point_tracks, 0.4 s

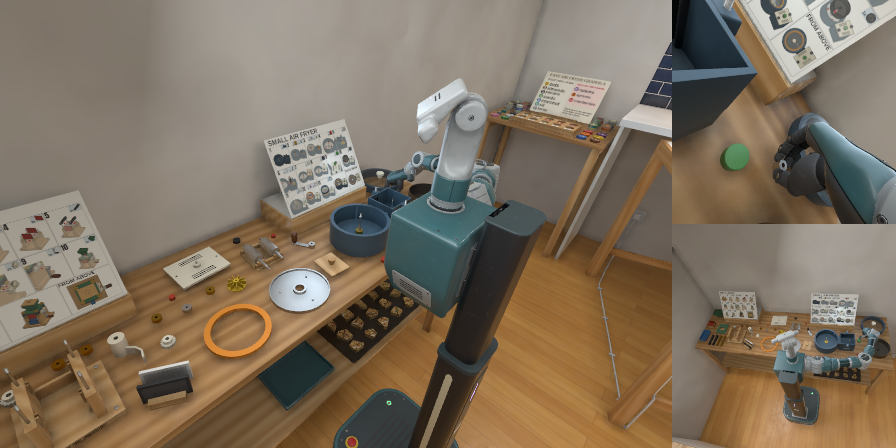R 265 -140 1629, 2 73 68, -90 -28 32, 7, tips 15 37 124, 24 59 125, 6 58 126, -10 40 61, -21 40 55. Base. Camera 815, 5 -83 -55
0: (395.1, 171.0, 1.547)
1: (395.5, 193.4, 1.625)
2: (389.9, 191.9, 1.634)
3: (0.015, 0.037, 0.124)
4: (0.024, 0.059, 0.125)
5: (0.006, 0.058, 0.126)
6: (-0.010, 0.040, 0.061)
7: (-0.021, 0.040, 0.055)
base: (0.000, 0.000, 0.000)

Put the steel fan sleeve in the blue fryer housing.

0: (398.7, 150.8, 1.490)
1: (398.0, 174.9, 1.569)
2: (393.6, 173.9, 1.575)
3: (0.016, 0.048, 0.121)
4: (0.023, 0.054, 0.123)
5: (0.006, 0.052, 0.123)
6: (-0.010, 0.040, 0.058)
7: (-0.021, 0.040, 0.053)
